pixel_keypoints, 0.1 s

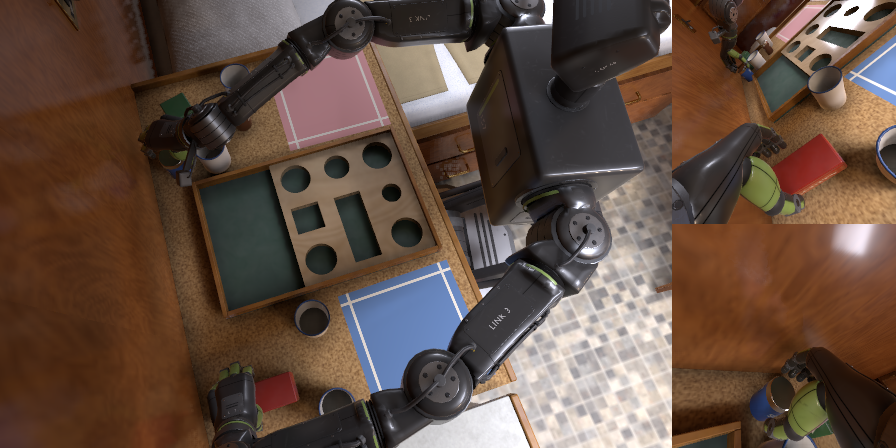R -354 -142 986, -16 25 95, -95 -30 -8, 69, tips 15 5 124, 21 88 126, 4 89 125, -12 89 122, -27 91 109. L -150 315 823, 1 41 91, 30 87 -39, 70, tips 15 -4 125, 21 -89 126, 4 -89 125, -12 -90 122, -27 -92 108. Base. Camera 969, 0 -32 -95

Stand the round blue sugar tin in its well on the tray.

R327370517357414515320397515t500501500i500500500m500500500r500499500l500500500 L403752500422795501411724499t500500500i500500500m500500500r500500500l500500500 B500500500
